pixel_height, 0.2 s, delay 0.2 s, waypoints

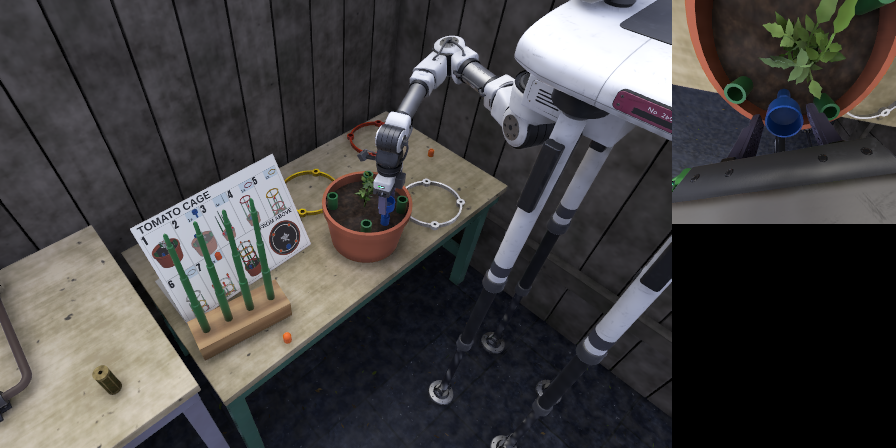R 143 932 918, 3 100 -3, 41 1 91, 61. Base. Camera 1153, 0 74 67, 100 0 0

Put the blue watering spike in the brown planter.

R387194252501500500500 B500500500
